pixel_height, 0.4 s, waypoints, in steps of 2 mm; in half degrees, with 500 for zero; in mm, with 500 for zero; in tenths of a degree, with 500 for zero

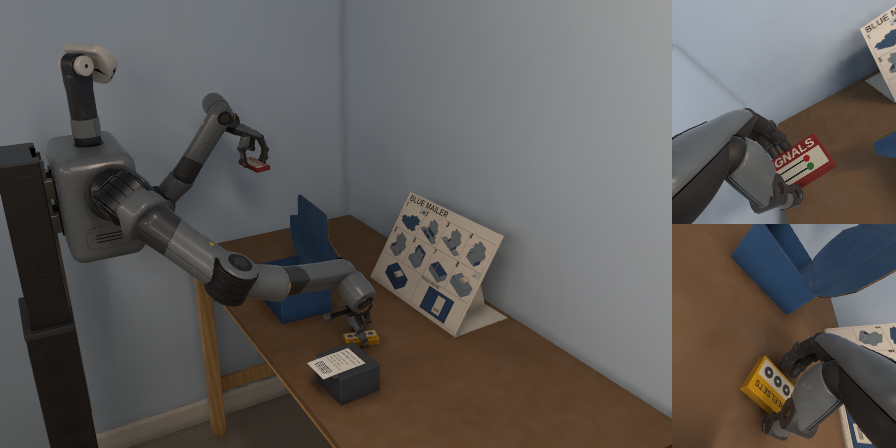R 48 937 1510, 25 96 8, -21 -2 98, 62, tips 17 9 124, 27 87 125, 6 88 125, -13 40 66. L -277 605 2032, 4 100 -1, -76 3 -65, 45, tips 16 -16 124, 26 -77 125, 6 -77 125, -14 -43 56. Base. Camera 1759, -1 38 93, 100 2 0

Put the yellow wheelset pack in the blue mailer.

R360335409500500500501t500499500i500497500m500496500r500500500 L253160577500500500485t501489499i500505500m500505499r500500501 B500500500
